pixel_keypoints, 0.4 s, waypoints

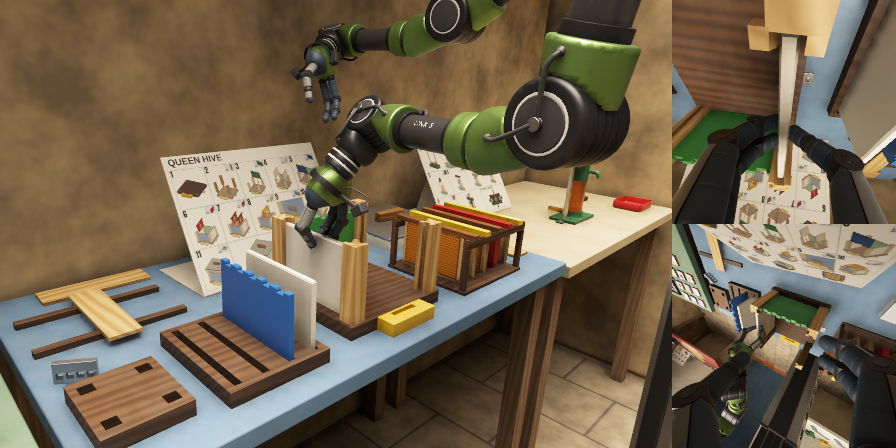R -37 -270 1167, 0 95 -30, 48 27 84, 75, tips 0 -46 146, 12 46 147, -12 46 147. L -34 28 939, -21 79 57, -76 24 -61, 5, tips 0 11 145, 12 -11 146, -12 -10 146. Base. Camera 455, 3 -96 -29

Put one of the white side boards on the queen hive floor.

R484257500471308497493338503t500500500i500501500m500501500 L493440501473525498488518503t500505500i500495500m500495500 B500500500
